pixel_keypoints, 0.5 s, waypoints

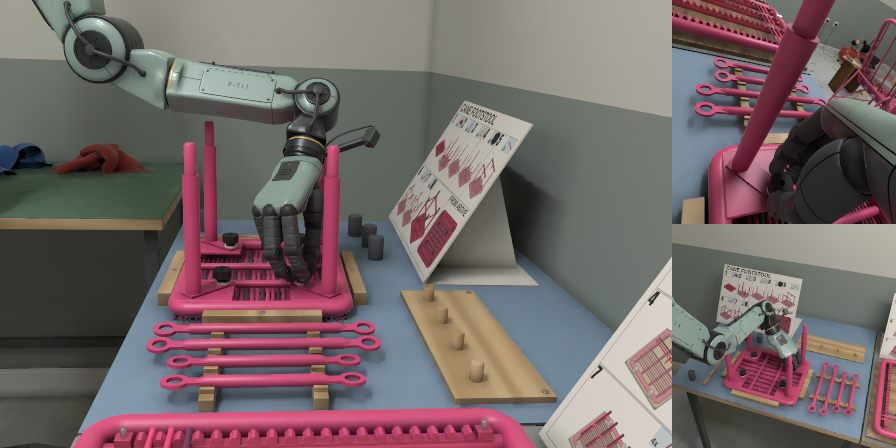R -48 64 959, 12 98 17, -51 21 -83, 16, tips 17 39 148, 31 73 150, 8 75 149, -13 50 69. Base. Camera 372, 3 -96 -27

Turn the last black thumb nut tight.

R459441505472560491460564509t509536484i497483494m499482493r499502498 B500500500
